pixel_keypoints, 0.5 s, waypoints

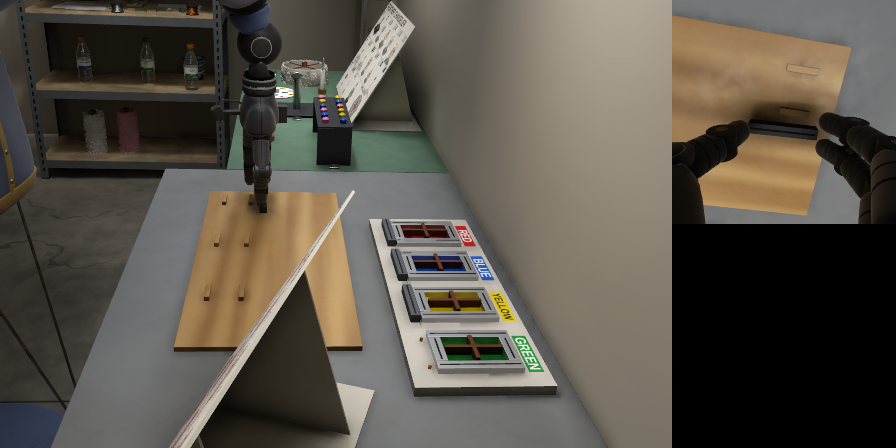R -145 -76 1318, -5 89 45, -16 -45 88, 70, tips 0 -47 176, 15 45 178, -15 46 178. Base. Camera 561, 4 -90 -43

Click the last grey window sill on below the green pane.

R423357504424463502421433506t500500500i500500500m500500500 B500500500
